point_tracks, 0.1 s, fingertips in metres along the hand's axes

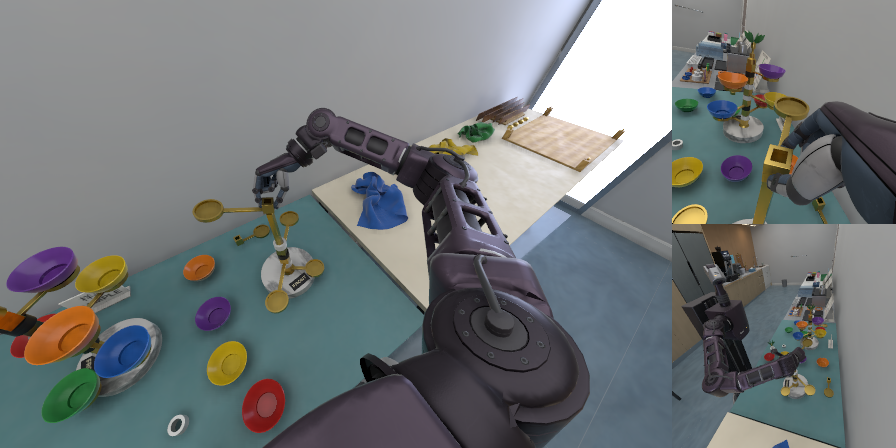R -149 -45 497, -18 94 30, -98 -13 -17, 9, tips 9 25 104, 13 54 105, 6 38 53, -9 36 47, -18 35 43. Base. Head -36 49. Camera 659, 0 -65 -76
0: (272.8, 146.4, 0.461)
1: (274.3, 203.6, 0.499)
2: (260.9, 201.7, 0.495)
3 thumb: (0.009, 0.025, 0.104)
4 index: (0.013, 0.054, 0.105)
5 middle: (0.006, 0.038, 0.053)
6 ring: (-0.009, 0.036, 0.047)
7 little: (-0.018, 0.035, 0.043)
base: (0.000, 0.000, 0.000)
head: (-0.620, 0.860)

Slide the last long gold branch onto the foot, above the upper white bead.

0: (272.6, 148.6, 0.463)
1: (272.4, 205.0, 0.502)
2: (263.2, 203.7, 0.498)
3 thumb: (0.015, 0.056, 0.089)
4 index: (0.020, 0.020, 0.086)
head: (-0.619, 0.860)
